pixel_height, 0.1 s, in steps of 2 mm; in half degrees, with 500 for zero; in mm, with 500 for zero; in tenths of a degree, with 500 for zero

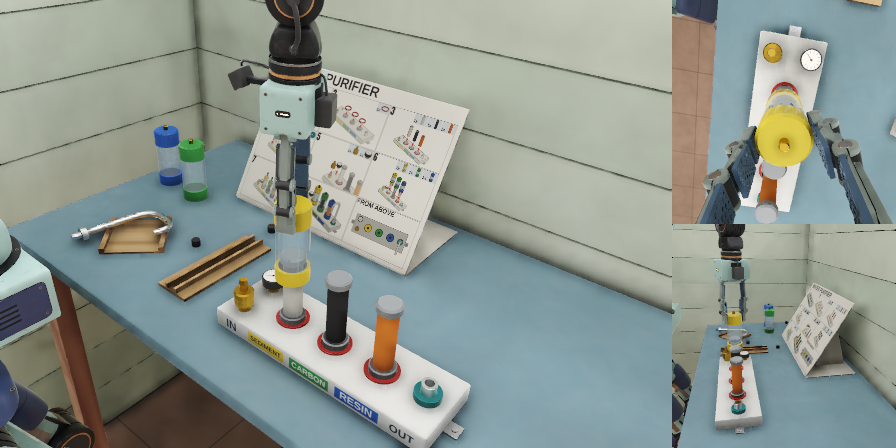R -42 401 696, -1 100 0, 23 0 97, 51. Base. Camera 1471, 2 52 85, 100 -4 0

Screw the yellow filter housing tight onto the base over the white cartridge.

R292229517500500500490 B500500500
